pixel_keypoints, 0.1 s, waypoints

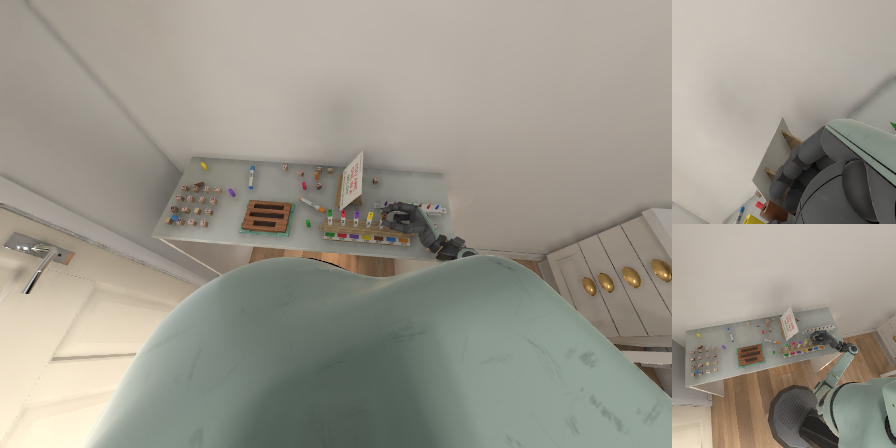R 167 -22 728, -99 -9 6, 10 -85 51, 21, tips 19 36 149, 31 76 150, 8 76 150, -13 49 77. Base. Head -33 62. Camera 739, 0 -47 -88

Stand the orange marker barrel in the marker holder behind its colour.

R596488475558494471557474479t501500500i499500500m500500500r500499501 B500500500 E502500
